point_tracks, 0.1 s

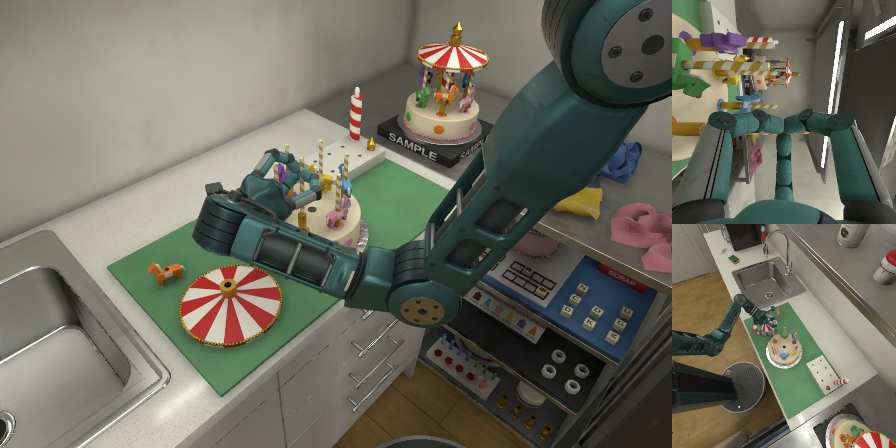R -62 -94 764, 48 -56 67, 45 -50 -74, 4, tips 0 -8 137, 6 3 138, -14 8 137. Base. Camera 654, 2 -75 -66
0: (257.8, 206.1, 0.683)
1: (296.5, 172.8, 0.772)
2: (301.9, 164.7, 0.755)
3: (0.000, -0.008, 0.137)
4: (0.006, 0.003, 0.138)
5: (-0.014, 0.008, 0.137)
base: (0.000, 0.000, 0.000)

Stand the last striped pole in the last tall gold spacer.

0: (258.5, 211.9, 0.691)
1: (297.1, 177.8, 0.779)
2: (301.6, 171.2, 0.764)
3: (0.000, -0.005, 0.134)
4: (0.001, 0.000, 0.133)
5: (-0.008, 0.005, 0.134)
